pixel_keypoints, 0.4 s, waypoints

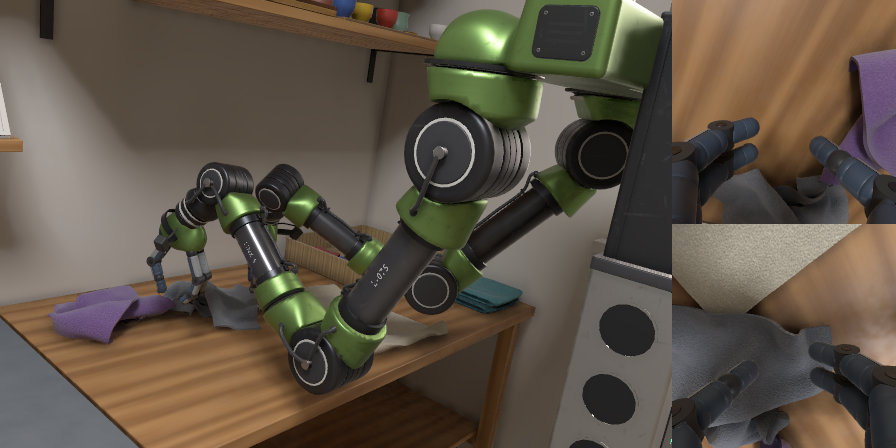R -173 121 1298, -17 95 27, 36 31 -88, 40, tips 0 -29 146, 12 28 147, -12 28 147. L -298 123 1125, -19 94 28, -92 -28 29, 40, tips 0 29 145, 12 -28 146, -12 -28 146. Base. Camera 533, 13 -96 -23

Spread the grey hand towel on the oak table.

R442479615427542610441558618t500499500i500500500m500500500 L408511607389589603415601596t500500500i500500500m500500500 B500500500
